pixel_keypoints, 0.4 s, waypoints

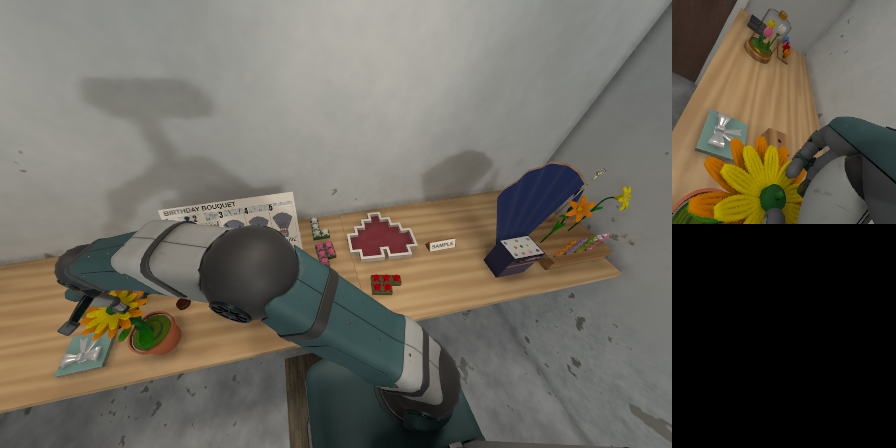R -530 198 564, 0 66 75, -97 -18 15, 21, tips 17 22 106, 17 72 107, 7 43 73. Base. Head -12 49. Camera 797, 0 -66 -75

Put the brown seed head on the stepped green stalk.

R231558470284603472266594478t498492502i499508502m500500500 B500500500
